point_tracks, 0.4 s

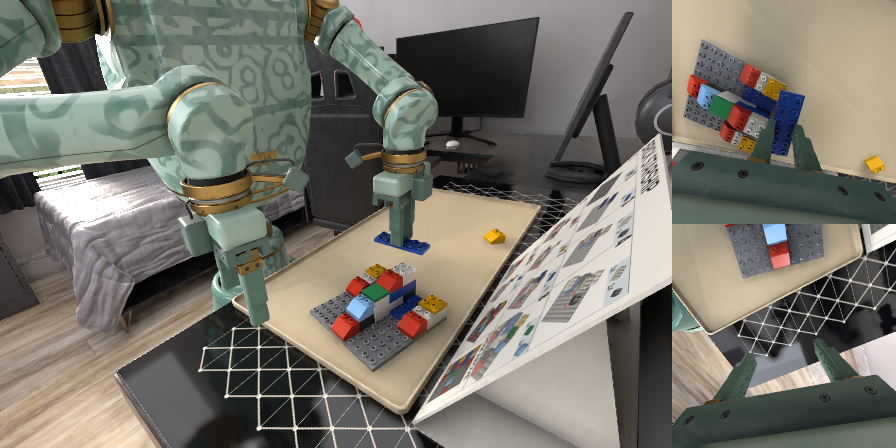R -114 87 398, 6 90 42, 60 30 -74, 80. L 116 19 570, 7 90 43, 62 -38 68, 24. Base. Camera 372, -7 -91 -42
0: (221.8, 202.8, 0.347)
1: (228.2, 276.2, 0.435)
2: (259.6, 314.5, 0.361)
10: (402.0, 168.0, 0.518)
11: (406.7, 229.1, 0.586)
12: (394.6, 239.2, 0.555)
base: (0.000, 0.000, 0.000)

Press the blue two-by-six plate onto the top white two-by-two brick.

0: (221.6, 202.8, 0.347)
1: (228.1, 276.1, 0.435)
2: (259.5, 314.5, 0.361)
10: (402.0, 179.8, 0.480)
11: (405.7, 247.4, 0.537)
12: (396.7, 252.0, 0.526)
